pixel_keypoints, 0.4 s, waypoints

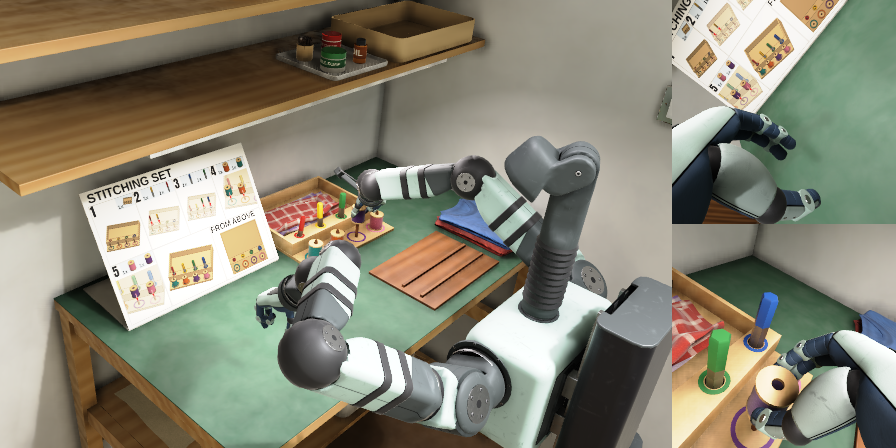R 60 -33 1788, -43 58 69, 63 -35 69, 29, tips 12 18 104, 21 60 105, 5 61 105, -9 36 47. L -110 196 1304, -7 85 52, 74 39 -55, 40, tips 12 -14 104, 20 -66 105, 6 -66 105, -8 -34 56. Base. Camera 976, 7 -85 -51

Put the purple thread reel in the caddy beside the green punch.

R542457512516502515525495509t501512497i499493499m500495498r500500500 L443576500453666499429641501t500500500i500500500m500500500r500500500 B500500500
